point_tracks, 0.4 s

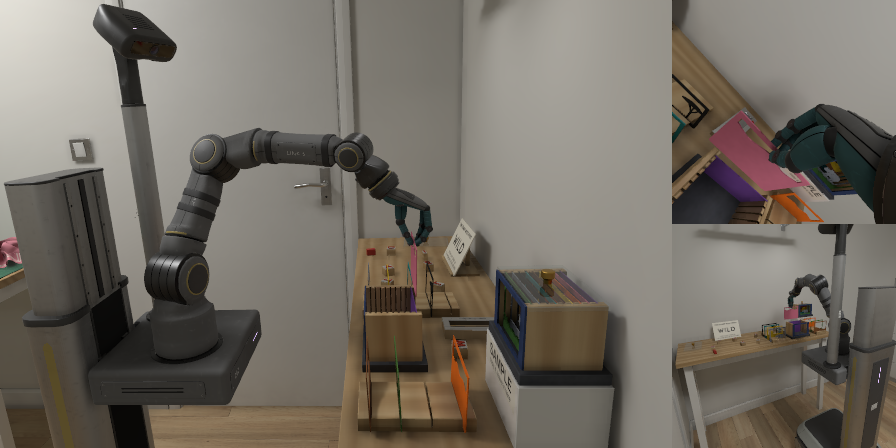R 159 32 925, 10 98 20, 99 -8 -8, 0, tips 13 32 104, 20 45 105, 6 44 105. Base. Camera 1296, -5 -97 -24
0: (409.6, 180.2, 0.901)
1: (408.4, 239.3, 0.926)
2: (418.4, 238.5, 0.924)
3: (0.013, 0.032, 0.104)
4: (0.020, 0.045, 0.105)
5: (0.006, 0.044, 0.105)
base: (0.000, 0.000, 0.000)

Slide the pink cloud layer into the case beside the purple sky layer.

0: (403.0, 189.4, 0.881)
1: (401.4, 249.6, 0.905)
2: (411.6, 249.0, 0.903)
3: (0.013, 0.033, 0.104)
4: (0.020, 0.044, 0.105)
5: (0.005, 0.044, 0.105)
